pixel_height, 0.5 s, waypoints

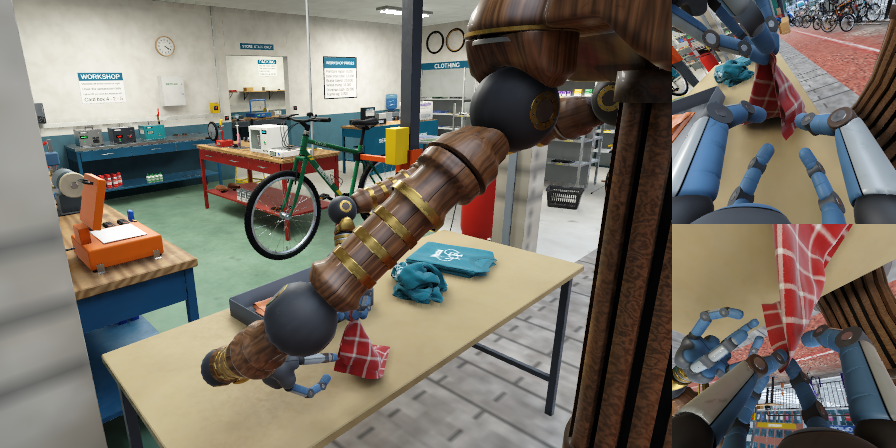R 27 571 1065, 6 85 -52, 77 -37 -52, 0, tips 0 -7 181, 47 0 179, 0 12 181, -47 0 179. L -51 670 1009, 77 31 56, 63 -47 -62, 50, tips 0 35 179, 48 0 179, 0 -35 179, -47 0 179. Base. Camera 789, -1 29 96, 100 3 0

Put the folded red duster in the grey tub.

R351312218500500500501t500534475i500500500m500454463r500500500 L339357099503522502499t500500500i500500500m500500500r500500500 B500500500
